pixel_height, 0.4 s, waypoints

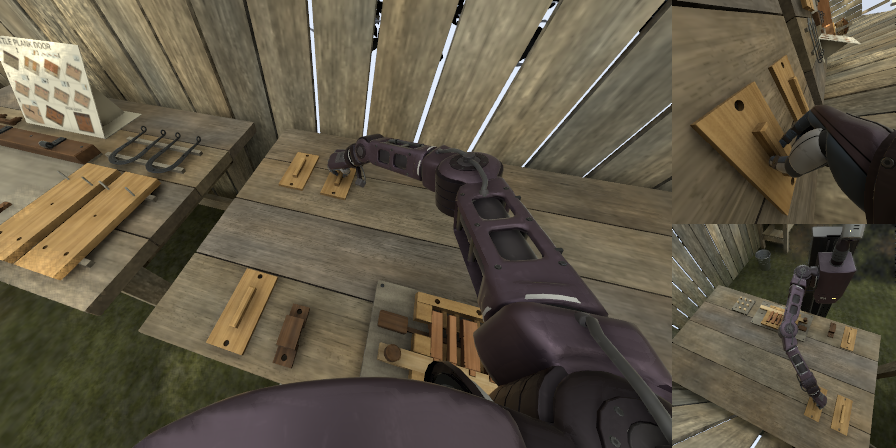R 13 511 565, 13 91 40, -95 0 31, 5, tips 13 25 105, 13 50 105, 5 36 62, -8 34 55, -18 33 50. Base. Camera 535, 0 82 58, 100 0 0

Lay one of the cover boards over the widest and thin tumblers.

R340162071500500500495t501512497i501490497m500500495r500500496l501500497 B500500500
